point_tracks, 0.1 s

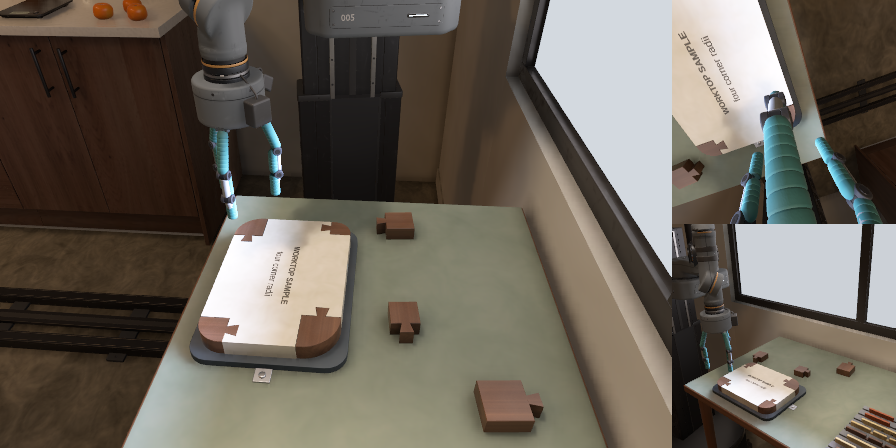R -151 -49 814, 1 80 60, -95 19 -24, 88. Base. Camera 567, -1 -80 -60
0: (233.5, 125.6, 0.742)
1: (275.4, 187.1, 0.827)
2: (209.7, 198.7, 0.801)
base: (0.000, 0.000, 0.000)

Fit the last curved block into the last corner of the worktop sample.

0: (229.4, 99.0, 0.717)
1: (285.3, 163.2, 0.807)
2: (192.3, 178.7, 0.771)
